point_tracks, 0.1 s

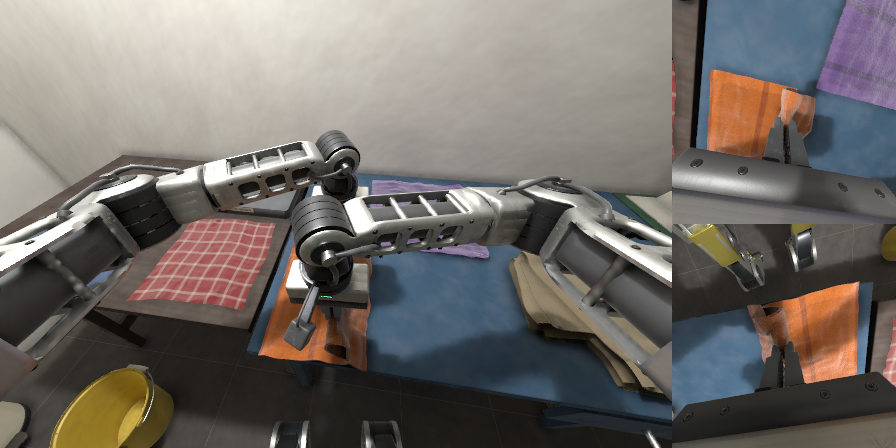R -5 155 390, 5 71 71, -99 -4 11, 4. L 16 15 528, 7 61 79, 99 4 -12, 4. Base. Head 0 45. Camera 1288, 0 -71 -71
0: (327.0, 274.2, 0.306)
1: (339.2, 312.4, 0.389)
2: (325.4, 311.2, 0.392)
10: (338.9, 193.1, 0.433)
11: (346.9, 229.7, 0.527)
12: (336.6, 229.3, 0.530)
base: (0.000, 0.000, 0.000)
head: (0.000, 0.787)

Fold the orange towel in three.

0: (318.1, 275.8, 0.309)
1: (332.1, 313.2, 0.392)
2: (320.9, 312.3, 0.395)
10: (333.1, 193.7, 0.437)
11: (341.6, 229.9, 0.531)
12: (333.2, 229.6, 0.533)
head: (0.000, 0.786)
